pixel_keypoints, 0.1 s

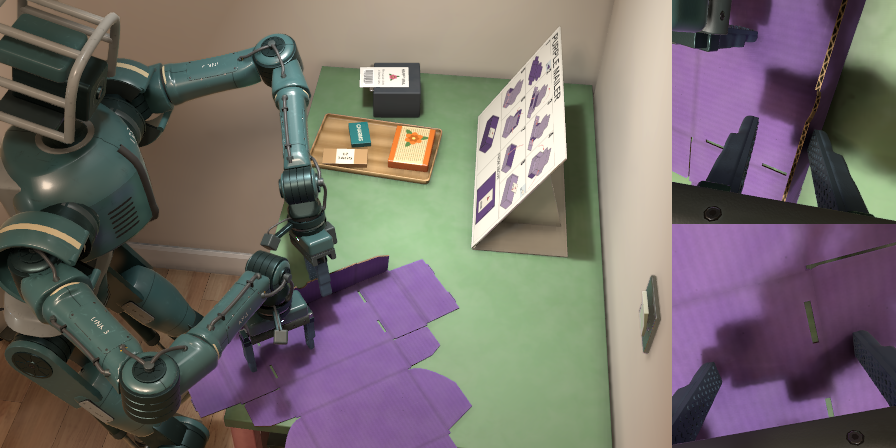R -101 237 1686, 7 75 66, -90 33 -28, 104. L -30 112 1726, 17 86 48, -41 -38 83, 41. Base. Camera 1391, -3 -69 -72

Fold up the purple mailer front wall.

R439628505477677506413714504 L473507501478579499490598501 B500500500
